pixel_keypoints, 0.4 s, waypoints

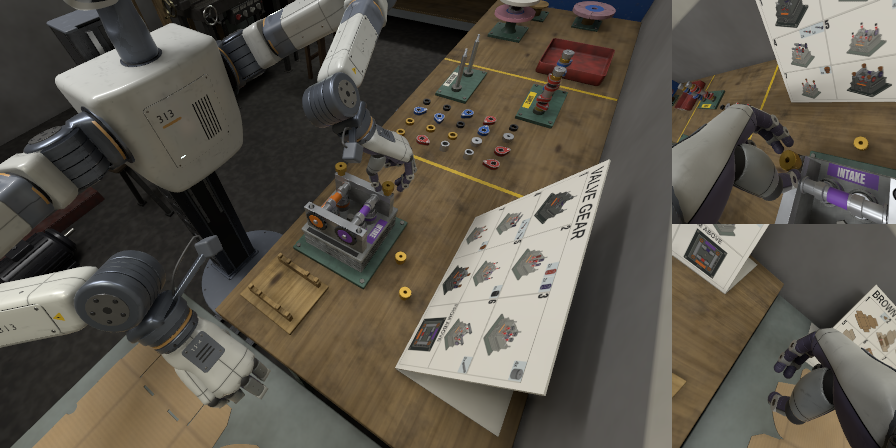R -137 225 492, 6 59 80, 83 42 -37, 24, tips 15 27 124, 23 66 126, 7 67 125, -9 40 66, -21 39 59. L 110 -81 663, 6 61 79, -99 14 -3, 28, tips 15 -25 124, 24 -69 125, 6 -68 125, -10 -40 66, -21 -39 60. Camera 657, -6 -59 -80

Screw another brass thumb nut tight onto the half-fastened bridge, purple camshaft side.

R383684501399703502422732499t500500500i500500500m500500500l500500499 L555370501547449489555432515t500495500i500505500m500505500r500500499l500500500
